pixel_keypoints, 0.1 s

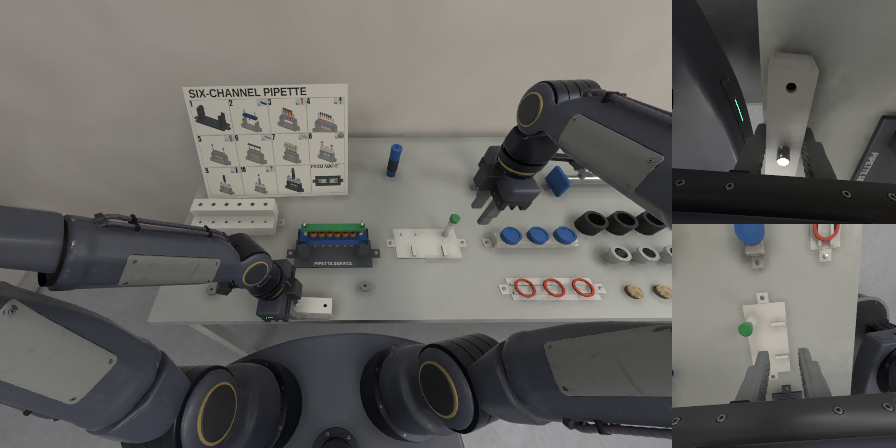R 294 -26 540, 0 57 82, 1 82 -57, 30. L -91 183 599, 25 56 79, 4 -82 57, 34. Base. Head -6 55. Camera 1407, 0 -57 -82

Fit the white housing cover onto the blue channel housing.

R676413499640465500648494500 L436588492460604489457633498 B500500500 E500500
